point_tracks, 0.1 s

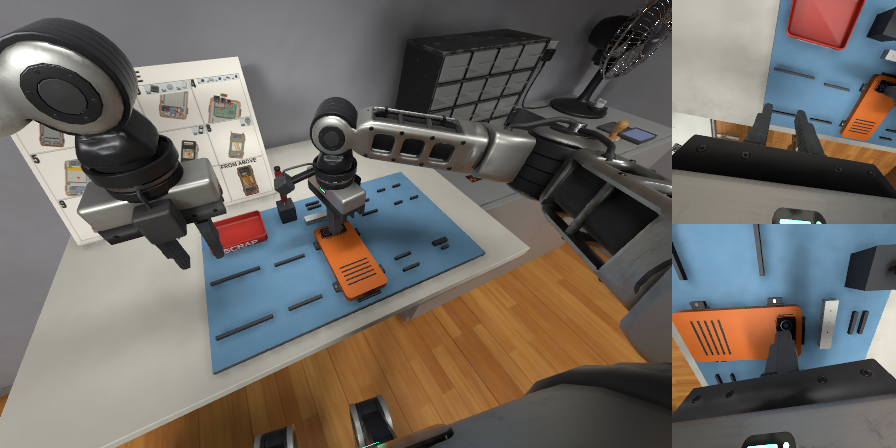R -2 6 489, 0 67 74, -56 -61 55, 0. L -182 39 324, 0 67 74, 91 -30 27, 32. Base. Head -15 47. Camera 405, 0 -68 -74
0: (333.9, 177.6, 0.401)
1: (336.7, 229.0, 0.484)
2: (331.2, 222.9, 0.495)
10: (148.1, 179.9, 0.236)
11: (219.5, 245.8, 0.332)
12: (177.8, 258.7, 0.317)
base: (0.000, 0.000, 0.000)
head: (-0.260, 0.828)

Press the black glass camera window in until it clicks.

0: (334.5, 178.2, 0.401)
1: (337.4, 229.3, 0.485)
2: (331.5, 223.3, 0.495)
10: (148.2, 179.7, 0.236)
11: (219.5, 245.7, 0.332)
12: (177.9, 258.6, 0.318)
head: (-0.262, 0.828)
